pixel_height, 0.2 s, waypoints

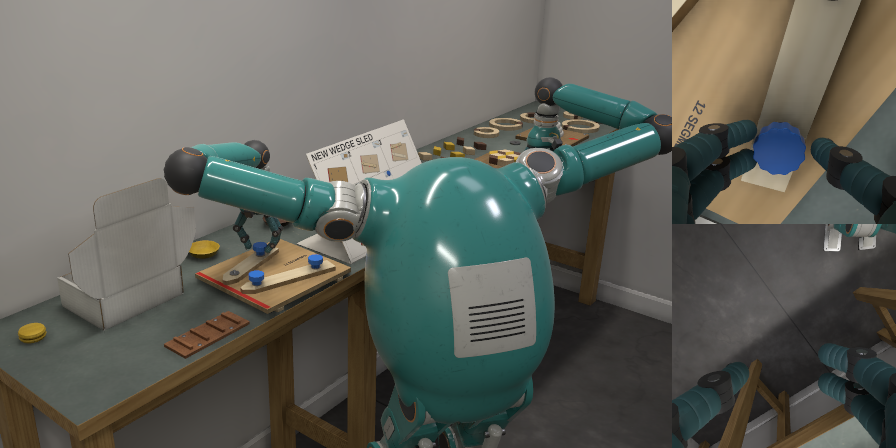R 544 697 1912, 0 100 0, -96 0 -28, 49, tips 0 -34 146, 12 32 147, -12 32 147. L -196 802 1722, 0 100 -1, -98 0 22, 38, tips 0 28 145, 12 -27 147, -12 -27 146. Base. Camera 865, 0 40 92, 100 0 0

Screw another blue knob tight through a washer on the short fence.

R538177168500500500499t500500500i500500500m500500500 L258243062500440500498t500498500i500502500m500503500 B500500500
